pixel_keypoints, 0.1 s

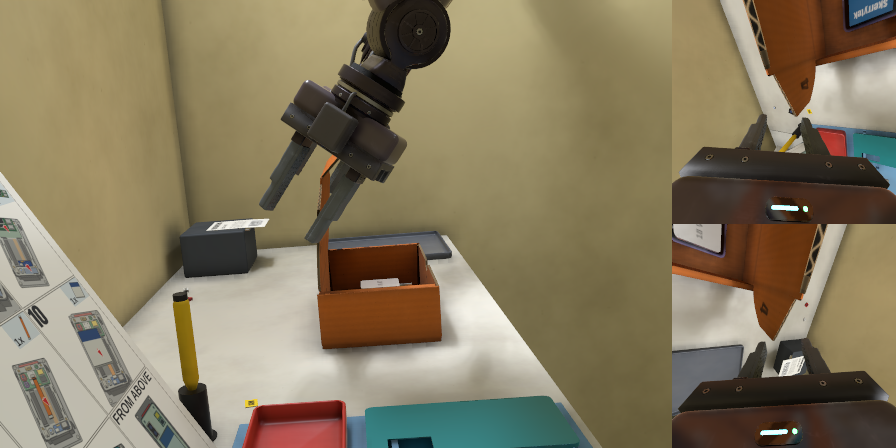R -31 -73 980, -52 83 17, -81 -43 -40, 50. L -41 -10 652, -52 83 18, 79 55 -27, 48. Base. Camera 278, -8 -98 -19

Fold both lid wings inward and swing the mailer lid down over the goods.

R518322492 L518329511 B500500500
